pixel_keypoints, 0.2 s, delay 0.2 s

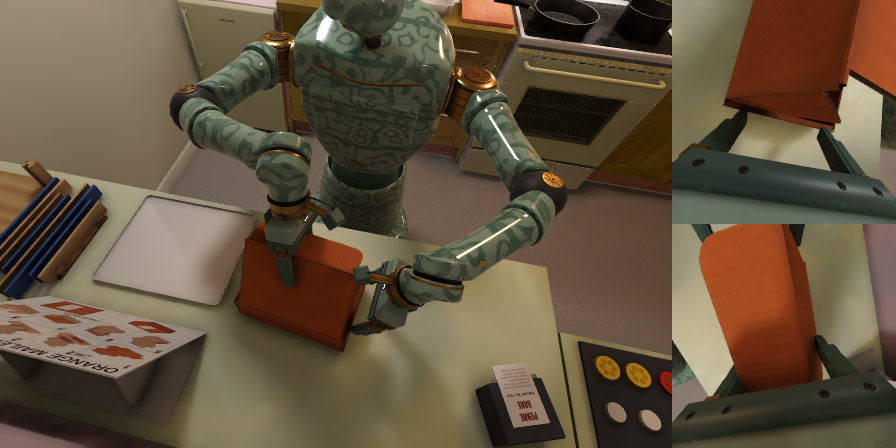R -70 72 634, 3 79 61, -31 59 -75, 81. L 55 156 664, -45 39 81, 31 -78 54, 98. Base. Camera 711, 4 -57 -82

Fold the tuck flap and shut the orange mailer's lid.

R452506515470547516450603536 L561599518533582517518666512 B500500500
